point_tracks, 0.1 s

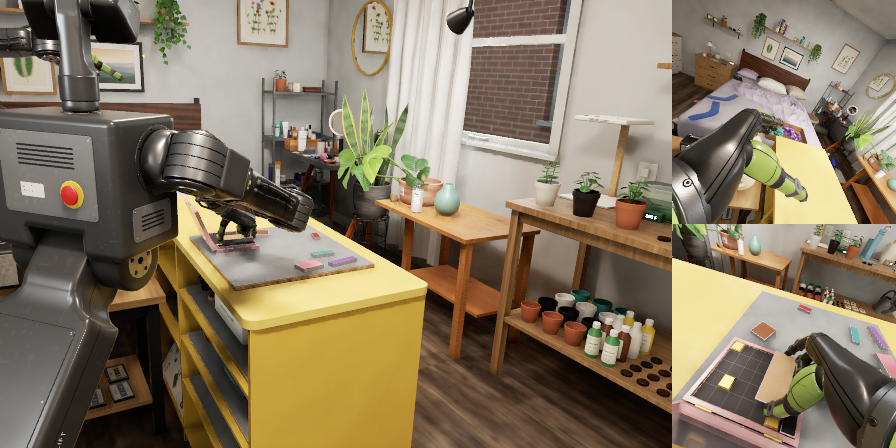R -286 35 1527, -21 76 61, 91 -9 41, 57, tips 16 -3 124, 15 94 126, 7 45 63, -10 43 56, -22 42 51. L -597 -394 1365, 53 26 81, 74 33 -59, 96, tips 15 12 123, 21 -106 124, 4 -106 125, -13 -107 122, -28 -104 102. Base. Camera 511, 4 -96 -28
0: (241.1, 202.9, 1.454)
1: (224.0, 236.3, 1.511)
2: (249.9, 233.8, 1.543)
3: (0.016, -0.003, 0.124)
4: (0.015, 0.094, 0.126)
5: (0.007, 0.045, 0.063)
6: (-0.010, 0.043, 0.056)
7: (-0.022, 0.042, 0.051)
10: (62.9, 47.7, 1.268)
11: (117.5, 75.7, 1.331)
12: (96.1, 68.6, 1.399)
13: (0.015, 0.012, 0.123)
14: (0.021, -0.106, 0.124)
15: (0.004, -0.106, 0.125)
16: (-0.013, -0.107, 0.122)
17: (-0.028, -0.104, 0.102)
base: (0.000, 0.000, 0.000)

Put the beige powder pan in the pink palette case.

0: (241.3, 204.2, 1.453)
1: (226.8, 237.4, 1.514)
2: (247.5, 235.3, 1.539)
3: (0.016, 0.017, 0.125)
4: (0.016, 0.076, 0.127)
6: (-0.010, 0.042, 0.056)
7: (-0.021, 0.041, 0.051)
10: (62.9, 47.7, 1.268)
11: (117.4, 75.7, 1.331)
12: (96.0, 68.5, 1.399)
